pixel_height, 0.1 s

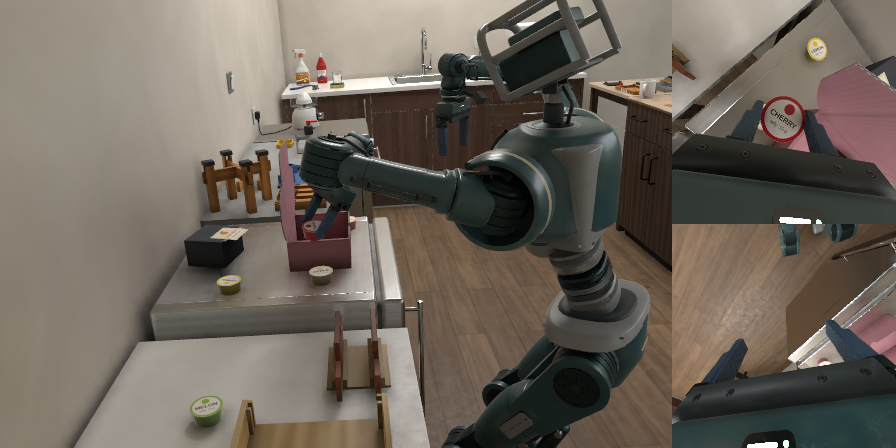R 286 373 1522, 0 100 0, -60 0 -80, 110. L -88 479 1270, -54 83 -15, -51 -18 84, 56. Base. Camera 671, -3 35 94, 100 7 0

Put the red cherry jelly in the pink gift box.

R453145298500500500500 L311221185494500497498 B500500500
